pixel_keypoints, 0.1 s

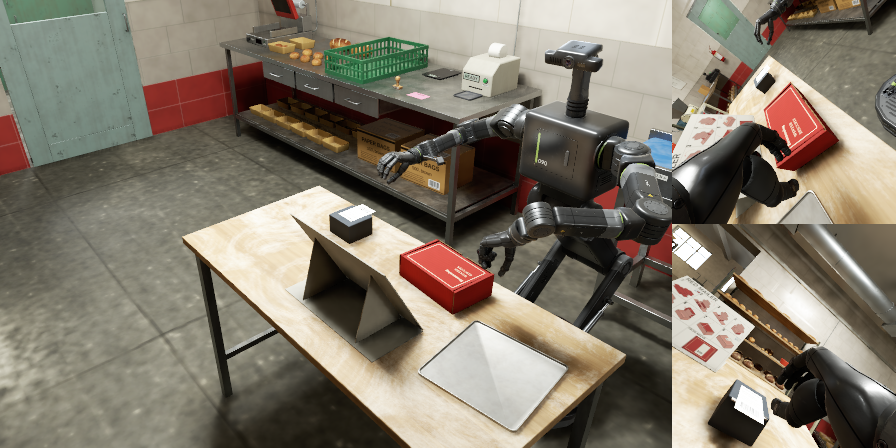R 188 -168 2039, -59 81 -7, -54 -45 -71, 20, tips 15 29 124, 21 64 125, 4 65 125, -13 65 121, -28 67 109. L 440 122 1542, -8 90 42, 58 39 -72, 34, tips 15 -23 125, 24 -72 125, 6 -71 125, -10 -40 66, -21 -39 59. Base. Camera 1879, -4 -86 -50

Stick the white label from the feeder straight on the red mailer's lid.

R569393501552437503546425499t500500500i500500500m500500499r500500500l500500500 L665506500663569502650559498t500500500i500500499m500500500r500500500l500500500 B500500500
